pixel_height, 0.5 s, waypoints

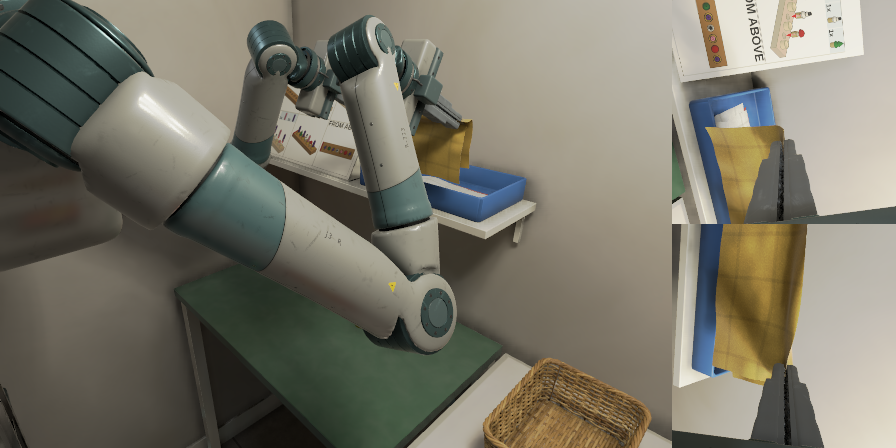R 201 132 740, 65 44 61, 33 -90 30, 2. L 68 133 886, 66 45 60, 33 -90 30, 2. Base. Camera 705, 0 41 91, 100 0 0

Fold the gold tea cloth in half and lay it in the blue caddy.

R452112585500500500499 L368102583500500500499 B500500500
